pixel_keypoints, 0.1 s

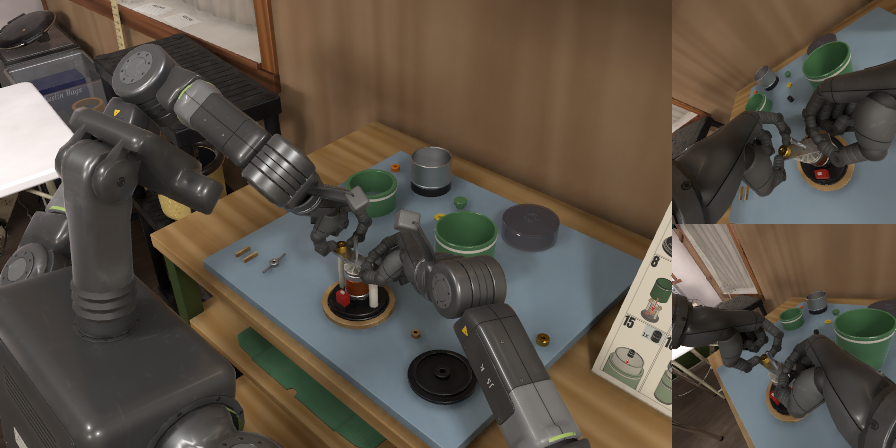R 40 65 997, -73 32 60, 35 -58 74, 0, tips 19 40 105, 19 53 105, 7 44 65, -10 42 59, -22 40 53. L 6 39 1029, 6 81 59, -50 53 -68, 0, tips 7 -38 106, 28 -58 108, 7 -44 70, -10 -41 63, -21 -40 56. Base. Camera 745, -6 -81 -59

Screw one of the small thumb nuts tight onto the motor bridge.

R594534505524579502529564506t498500500i499501502m500500500r500500501l501500501 L498438502499545500507531503t497504500i502496500m500500500r500500500l500500499 B500500500
